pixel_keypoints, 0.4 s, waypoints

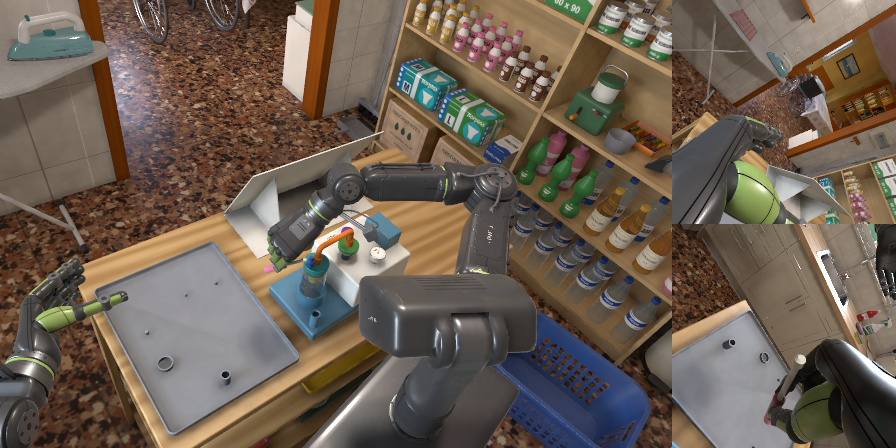R -111 83 1036, -39 51 77, -62 48 -63, 1, tips 16 36 124, 16 59 125, 6 45 63, -10 42 56, -22 42 51. L -351 85 729, 59 -51 62, 81 32 -50, 96, tips 15 12 123, 21 -106 124, 4 -106 125, -13 -107 122, -28 -104 102. Base. Camera 1060, 15 -69 -71

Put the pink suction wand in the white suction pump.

R479521522463560520461568524t502517494i502484494m500500500r500500500l501500500 L179664500 B500500500
